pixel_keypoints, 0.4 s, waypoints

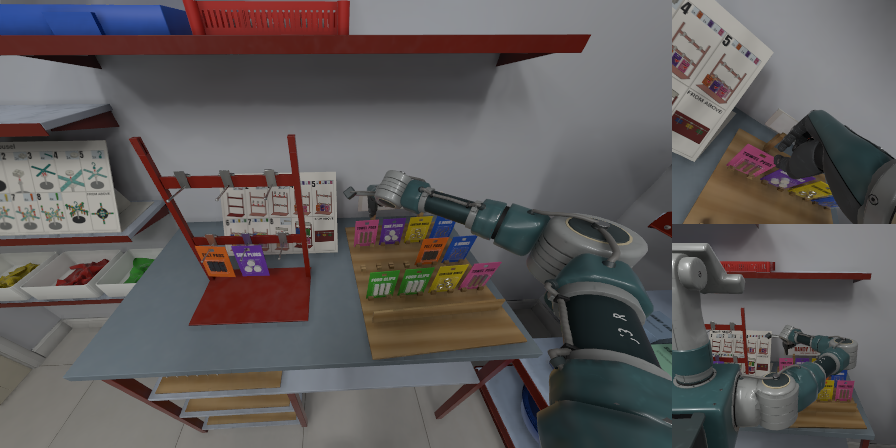R 117 -41 744, 0 62 78, -3 -78 62, 0, tips 15 37 124, 16 58 126, 6 44 74, -10 41 66, -22 39 59. Base. Camera 625, 0 -78 -63

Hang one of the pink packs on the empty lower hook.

R542447551537488546537482545t500500500i499500500m500500500r500500500l501500500
